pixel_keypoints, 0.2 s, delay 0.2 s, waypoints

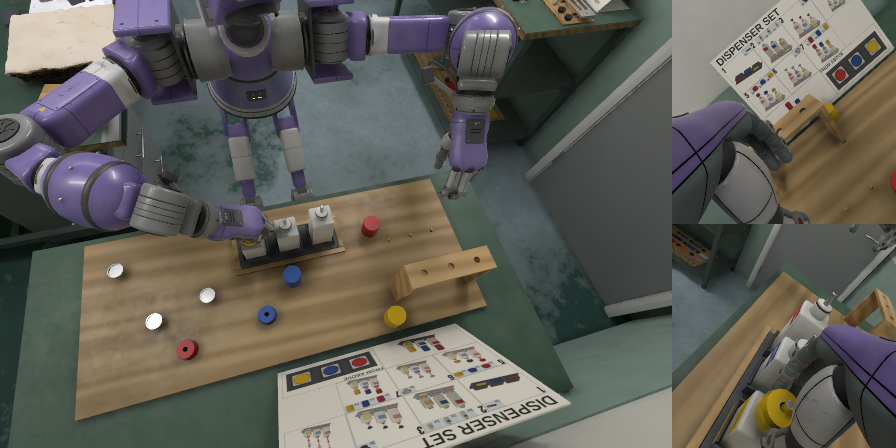R -186 22 692, -7 40 91, 96 -20 17, 34, tips 15 20 124, 24 70 125, 6 70 125, -10 43 56. L 214 -93 643, -7 42 90, -8 -91 41, 50, tips 15 -14 124, 23 -80 126, 7 -80 125, -10 -40 66. Base. Camera 766, 7 -42 -90

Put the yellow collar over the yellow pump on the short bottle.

R401479500405514506422517494t503528492i497486496m500487496r500500500 L632370500601406502609454498t500501500i500500500m500500500r500500500 B500500500
